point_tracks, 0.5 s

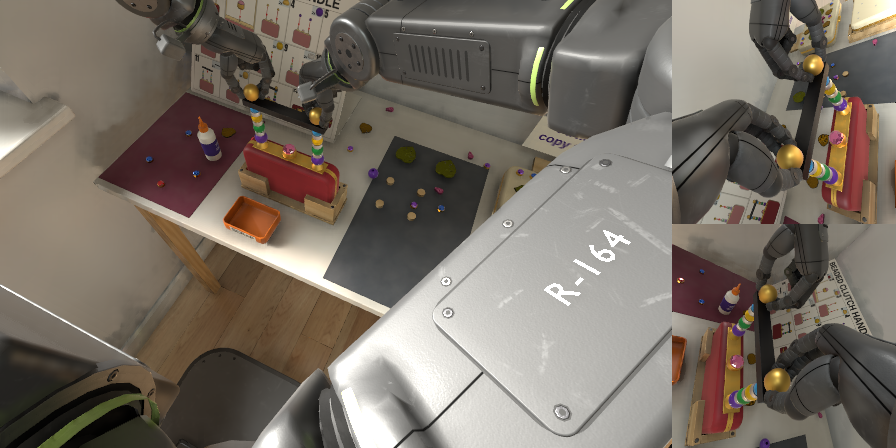R -27 -172 545, -3 51 86, -52 -74 42, 16, tips 14 24 104, 20 55 106, 5 52 105, -8 33 50, -18 33 45. L -140 -218 568, -6 50 86, -94 26 -22, 16, tips 12 -24 104, 20 -54 105, 5 -51 104, -8 -34 50, -18 -33 45. Base. Camera 644, 4 -50 -87
0: (316.2, 41.0, 0.442)
1: (323.5, 121.1, 0.538)
2: (312.1, 107.0, 0.553)
3: (0.014, 0.024, 0.104)
4: (0.020, 0.055, 0.106)
5: (0.005, 0.052, 0.105)
6: (-0.008, 0.033, 0.050)
7: (-0.018, 0.033, 0.045)
10: (236.5, 15.9, 0.465)
11: (239.4, 92.3, 0.564)
12: (260.9, 88.5, 0.572)
13: (0.012, -0.024, 0.104)
14: (0.020, -0.054, 0.105)
15: (0.005, -0.051, 0.104)
16: (-0.008, -0.034, 0.050)
17: (-0.018, -0.033, 0.045)
base: (0.000, 0.000, 0.000)

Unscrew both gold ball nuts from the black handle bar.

0: (318.5, 41.2, 0.442)
1: (325.6, 113.7, 0.546)
2: (312.0, 113.0, 0.546)
3: (0.012, 0.034, 0.102)
4: (0.019, 0.046, 0.104)
5: (0.005, 0.047, 0.103)
6: (-0.008, 0.034, 0.048)
7: (-0.018, 0.035, 0.043)
10: (237.1, 15.0, 0.464)
11: (249.3, 94.0, 0.562)
12: (253.9, 85.9, 0.572)
13: (0.015, -0.036, 0.101)
14: (0.019, -0.045, 0.103)
15: (0.005, -0.049, 0.103)
16: (-0.009, -0.035, 0.048)
17: (-0.018, -0.035, 0.043)
